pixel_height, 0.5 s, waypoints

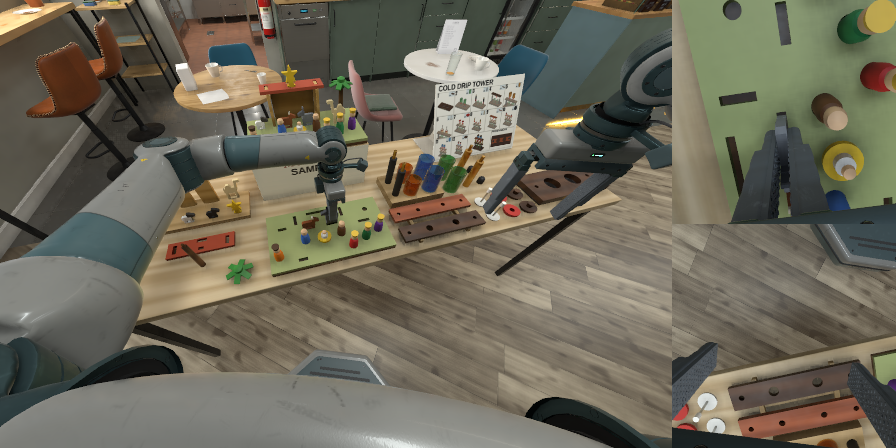R 395 359 309, 0 100 0, -99 0 11, 128. L -14 571 469, 0 100 0, 26 0 -97, 9. Base. Camera 639, 0 80 60, 100 0 0

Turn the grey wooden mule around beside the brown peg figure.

R523208280500500500500 L331215061500500500491 B500500500
